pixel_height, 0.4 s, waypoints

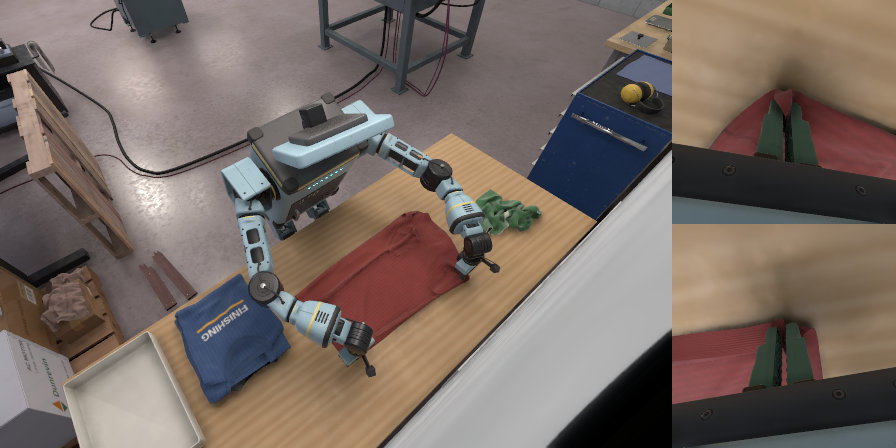R 28 1186 339, -4 100 5, -77 0 -63, 7. L 457 1186 636, 3 100 -3, -77 0 -63, 5. Base. Camera 1207, -2 80 60, 100 3 0

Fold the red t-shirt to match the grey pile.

R351351036492501494499 L459267045495500494495 B499500500
